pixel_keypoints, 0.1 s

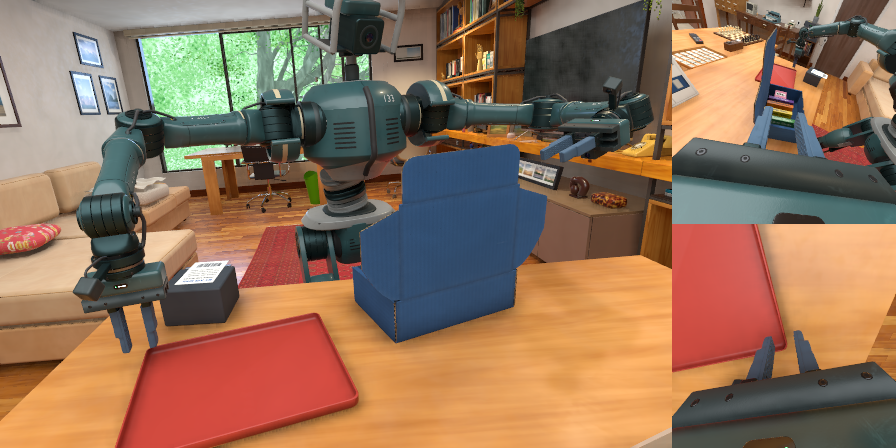R -313 187 608, 7 96 28, -96 14 -25, 28. L 421 -134 726, -87 44 -22, -36 -26 90, 32. Base. Camera 377, -7 -96 -29

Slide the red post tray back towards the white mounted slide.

R290579504322675503291685503 L762358500
